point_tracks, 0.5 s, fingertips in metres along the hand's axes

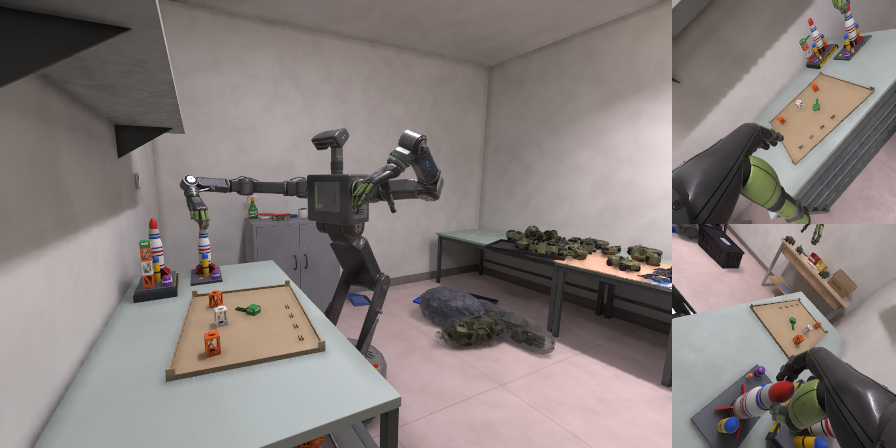R -622 8 1424, 1 99 16, 67 11 -74, 30, tips 15 25 124, 24 69 125, 7 70 125, -10 40 66, -22 39 60. L 116 -44 917, -1 99 15, 99 -1 16, 96, tips 15 12 123, 21 -106 124, 4 -106 125, -13 -107 122, -28 -104 102. Base. Camera 459, 0 -99 -15
0: (199.5, 199.0, 1.405)
1: (199.6, 224.1, 1.442)
2: (203.3, 225.4, 1.405)
3 thumb: (0.015, 0.025, 0.124)
4 index: (0.024, 0.069, 0.125)
5 middle: (0.007, 0.070, 0.125)
6 ring: (-0.010, 0.040, 0.066)
7 little: (-0.022, 0.039, 0.060)
10: (374.8, 167.9, 0.899)
11: (392.1, 208.3, 0.926)
12: (354.7, 208.6, 0.907)
13 thumb: (0.015, 0.012, 0.123)
14 index: (0.021, -0.106, 0.124)
15 middle: (0.004, -0.106, 0.125)
16 ring: (-0.013, -0.107, 0.122)
17 little: (-0.028, -0.104, 0.102)
base: (0.000, 0.000, 0.000)

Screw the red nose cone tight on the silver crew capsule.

0: (199.5, 199.0, 1.405)
1: (202.7, 223.9, 1.446)
2: (200.4, 225.5, 1.402)
3 thumb: (0.015, 0.024, 0.124)
4 index: (0.023, 0.067, 0.125)
5 middle: (0.007, 0.061, 0.125)
6 ring: (-0.010, 0.040, 0.065)
7 little: (-0.021, 0.039, 0.060)
10: (374.8, 167.8, 0.899)
11: (392.1, 208.3, 0.927)
12: (354.8, 208.6, 0.908)
